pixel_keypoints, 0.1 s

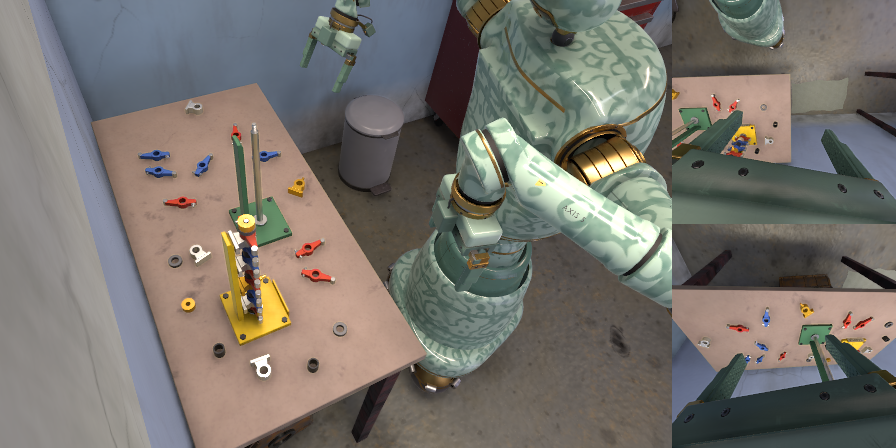R -37 -364 1219, -39 76 52, 67 62 -40, 110. L 176 42 776, -8 60 80, 21 79 -58, 110. Base. Camera 1018, 8 -60 -80

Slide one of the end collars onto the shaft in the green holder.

R503206500 L635467500 B521478530
